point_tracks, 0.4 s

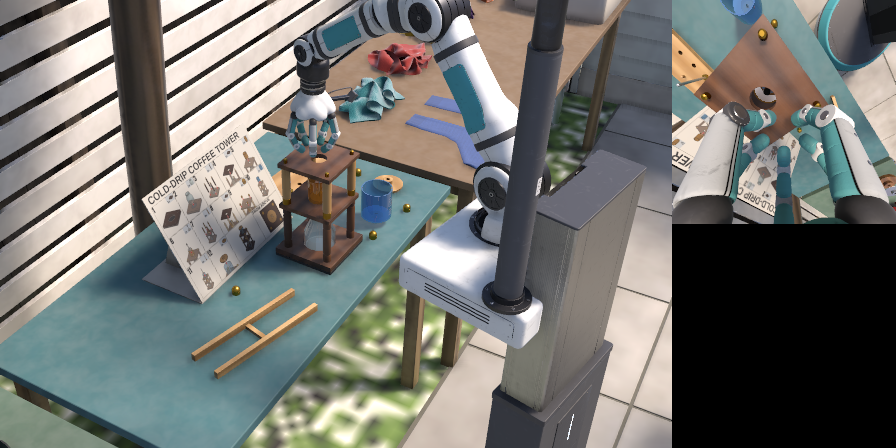R -56 -190 2115, -1 81 58, -57 47 -67, 40, tips 0 -29 146, 26 -8 146, 16 22 146, -16 22 146, -26 -8 146. Base. Camera 1438, 0 -81 -59
0: (311.9, 100.1, 2.045)
1: (319.2, 139.4, 2.135)
2: (304.7, 149.6, 2.095)
3: (0.000, -0.029, 0.146)
4: (0.026, -0.008, 0.146)
5: (0.016, 0.022, 0.146)
6: (-0.016, 0.022, 0.146)
7: (-0.026, -0.008, 0.146)
base: (0.000, 0.000, 0.000)

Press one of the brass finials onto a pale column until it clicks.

0: (336.7, 96.5, 2.051)
1: (340.9, 139.3, 2.130)
2: (325.6, 144.2, 2.104)
3: (0.000, -0.024, 0.144)
4: (0.018, -0.006, 0.143)
5: (0.011, 0.015, 0.143)
6: (-0.011, 0.015, 0.143)
7: (-0.018, -0.006, 0.143)
